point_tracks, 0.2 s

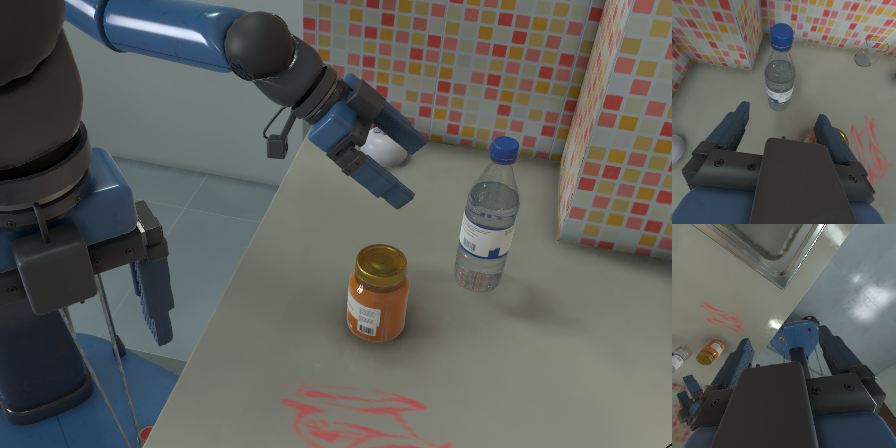R -161 76 444, -3 77 64, -86 31 -41, 94. L 84 -68 867, 76 57 31, -23 68 -70, 94. Camera 1522, 3 -77 -64
0: (26.4, 192.0, 0.367)
1: (162.0, 314.3, 0.467)
2: (-25.6, 384.7, 0.420)
10: (329.2, 104.1, 0.830)
11: (397.2, 197.8, 0.827)
12: (412.7, 138.4, 0.907)

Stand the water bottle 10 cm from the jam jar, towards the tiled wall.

0: (26.8, 192.6, 0.367)
1: (162.3, 314.7, 0.467)
2: (-25.4, 385.1, 0.420)
10: (342.3, 117.0, 0.839)
11: (423.5, 198.2, 0.830)
12: (426.8, 141.1, 0.914)
